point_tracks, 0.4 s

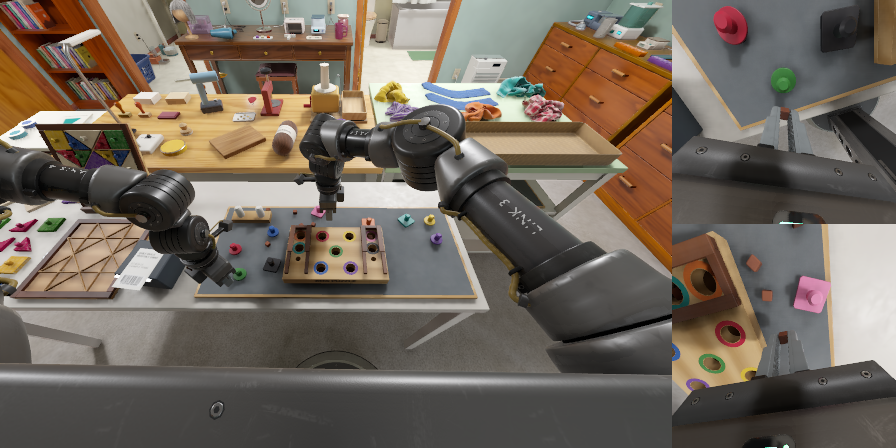R -21 -30 728, 0 60 80, 2 -80 60, 12. L -290 145 588, 0 60 80, 83 45 -34, 12. Base. Head 1 53. Camera 625, 0 -60 -80
0: (327.4, 186.6, 0.632)
1: (328.3, 217.5, 0.718)
2: (328.7, 209.8, 0.737)
10: (202.9, 256.2, 0.492)
11: (228.6, 281.7, 0.582)
12: (220.4, 275.1, 0.593)
base: (0.000, 0.000, 0.000)
head: (0.015, 0.926)

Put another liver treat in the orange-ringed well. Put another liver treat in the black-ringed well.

0: (341.5, 187.4, 0.588)
1: (340.6, 220.1, 0.675)
2: (340.7, 212.3, 0.693)
10: (228.1, 231.1, 0.495)
11: (248.0, 261.3, 0.583)
12: (243.1, 253.2, 0.598)
